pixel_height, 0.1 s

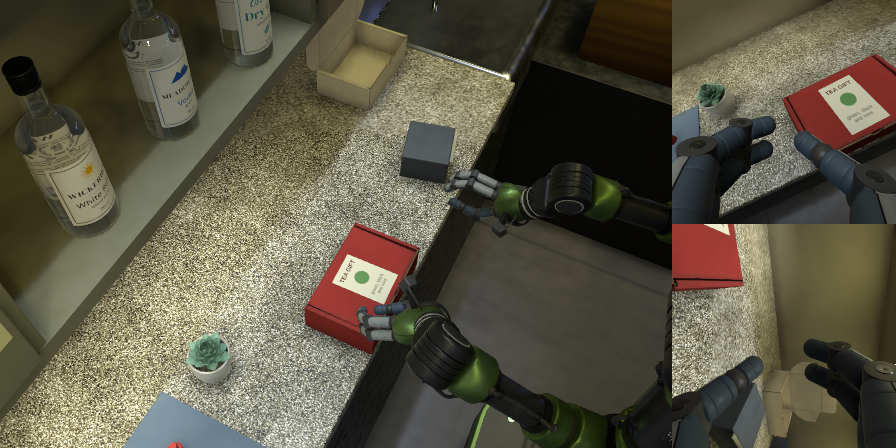R 236 1086 844, -88 25 42, -22 -97 10, 34, tips 0 -26 145, 12 25 147, -12 25 147. L 64 1064 563, -61 63 49, 76 29 58, 16, tips 0 17 145, 12 -15 146, -12 -16 146. Base. Camera 1287, 0 82 58, 100 0 0

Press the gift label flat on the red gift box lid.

R454193201500500500501t500500500i500500500m500500500 L372314226500500501501t500500500i500500501m500500501 B500500500
